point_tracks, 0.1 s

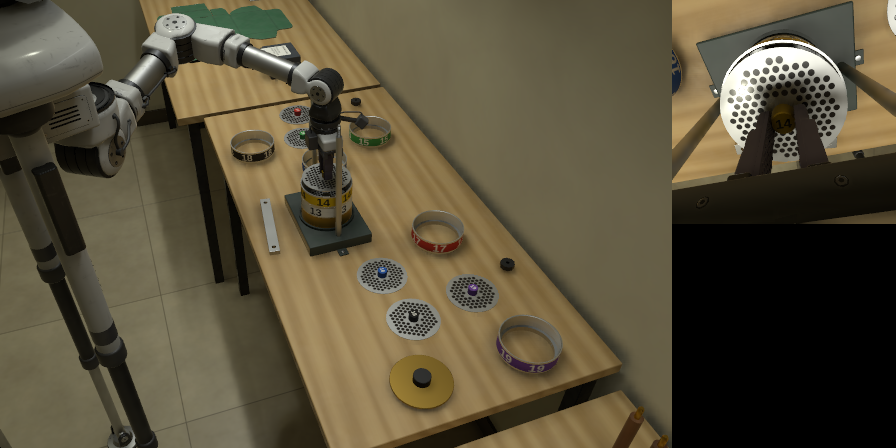R -24 -126 1501, 0 76 65, 33 61 -72, 20. Base. Camera 1034, 0 -76 -65
0: (324.5, 127.1, 1.424)
1: (322.2, 165.7, 1.516)
2: (327.7, 175.0, 1.487)
base: (0.000, 0.000, 0.000)

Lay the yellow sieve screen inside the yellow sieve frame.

0: (324.5, 129.6, 1.426)
1: (323.6, 170.3, 1.511)
2: (326.3, 174.9, 1.497)
